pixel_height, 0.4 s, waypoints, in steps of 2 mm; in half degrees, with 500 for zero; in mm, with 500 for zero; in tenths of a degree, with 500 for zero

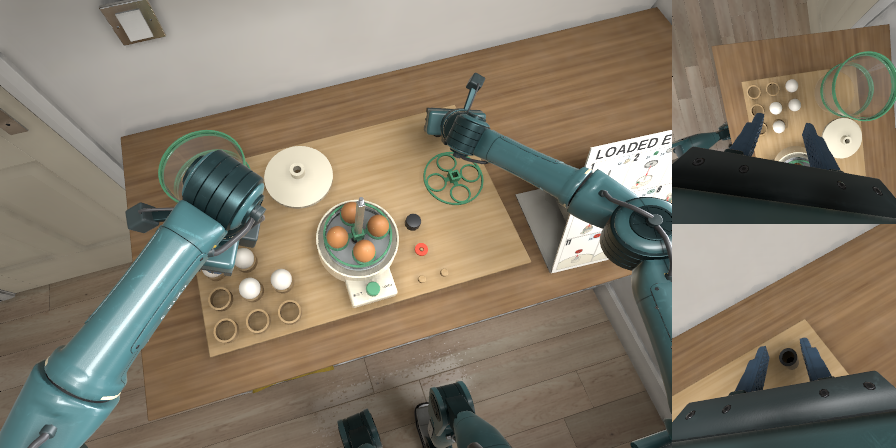R 233 733 549, 4 68 73, 100 1 -7, 44. L -179 533 172, -31 95 3, 10 0 100, 55. Base. Camera 1682, -2 93 36, 100 2 0

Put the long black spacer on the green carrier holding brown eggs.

R444113474500500500500 L208249576500503501501 B500500500
